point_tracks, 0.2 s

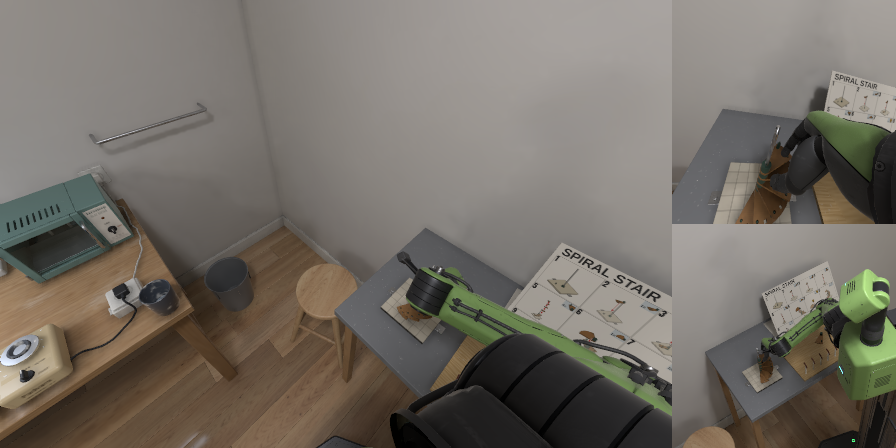R 247 162 694, -6 44 90, 93 -31 22, 18, tips 15 24 125, 15 69 125, 6 44 74, -10 40 66. Base. Head -29 46. Camera 775, 0 -70 -72
0: (452.8, 273.5, 0.586)
1: (425.2, 289.0, 0.690)
2: (437.8, 283.7, 0.698)
3: (0.015, 0.024, 0.125)
4: (0.015, 0.069, 0.125)
5: (0.006, 0.044, 0.074)
6: (-0.010, 0.040, 0.066)
base: (0.000, 0.000, 0.000)
head: (-0.499, 0.801)

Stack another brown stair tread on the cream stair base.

0: (455.2, 274.3, 0.576)
1: (427.2, 289.7, 0.679)
2: (440.1, 284.2, 0.687)
3: (0.016, 0.024, 0.125)
5: (0.006, 0.044, 0.073)
